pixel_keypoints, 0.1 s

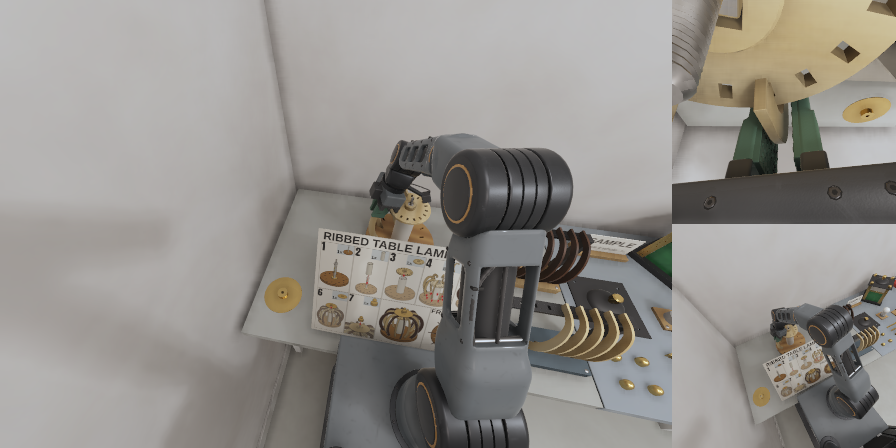R 122 -39 744, -26 61 75, 8 79 -61, 14. Base. Camera 737, 0 -62 -79

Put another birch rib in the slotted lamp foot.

R561423473541464477543477477 B500500500
